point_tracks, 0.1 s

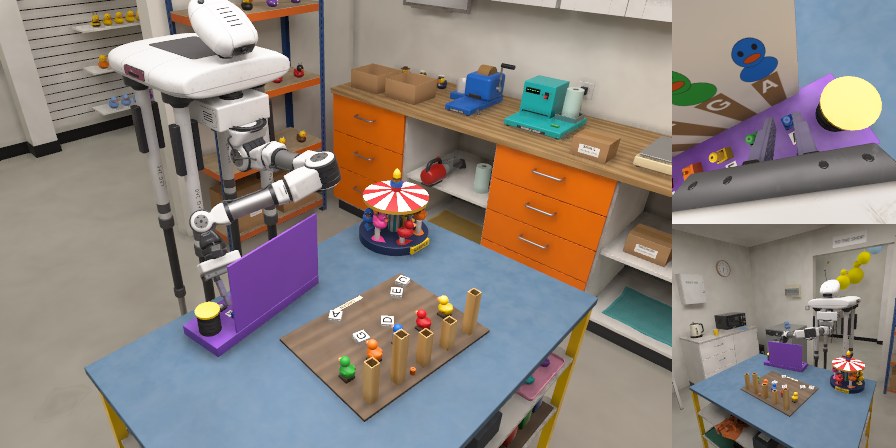R -275 202 1417, 38 93 -3, -81 31 -50, 25. Base. Camera 1846, 0 -86 -52
0: (216.3, 256.7, 1.421)
1: (240.2, 294.9, 1.428)
2: (225.2, 301.3, 1.406)
base: (0.000, 0.000, 0.000)

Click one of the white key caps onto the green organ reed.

0: (216.5, 237.4, 1.407)
1: (239.4, 276.8, 1.413)
2: (223.9, 282.5, 1.392)
